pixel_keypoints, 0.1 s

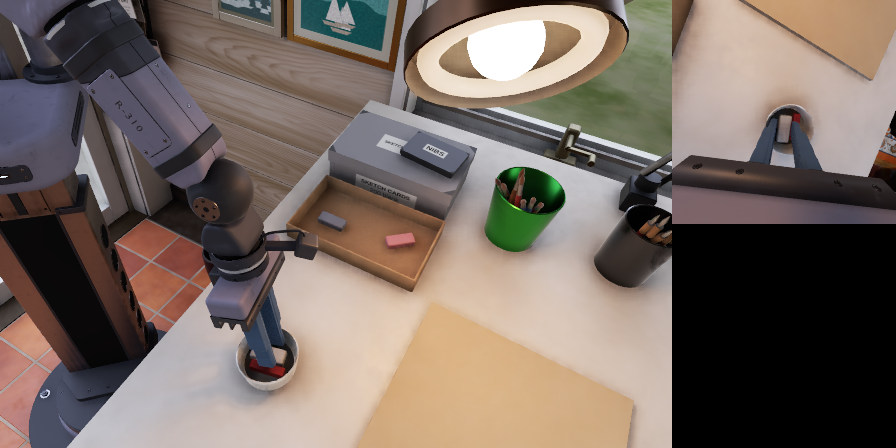R -95 180 653, 11 79 60, -25 61 -75, 27. Camera 599, 7 -71 -70

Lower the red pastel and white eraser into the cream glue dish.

R416594495441658501427705490
